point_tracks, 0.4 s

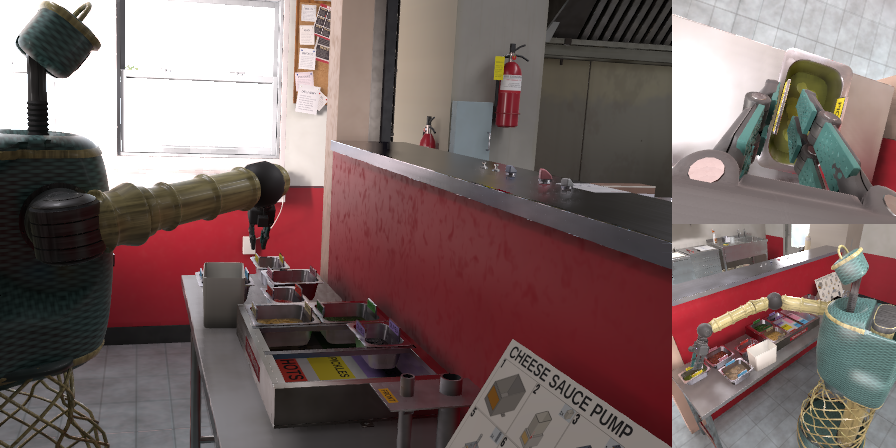R -254 55 2469, -16 79 59, 97 0 25, 21. Camera 630, 4 -98 -17
0: (260.6, 210.3, 2.398)
1: (250.7, 239.8, 2.464)
2: (263.2, 239.7, 2.474)

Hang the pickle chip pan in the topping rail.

0: (260.4, 211.5, 2.403)
1: (250.8, 240.8, 2.469)
2: (263.3, 240.7, 2.480)
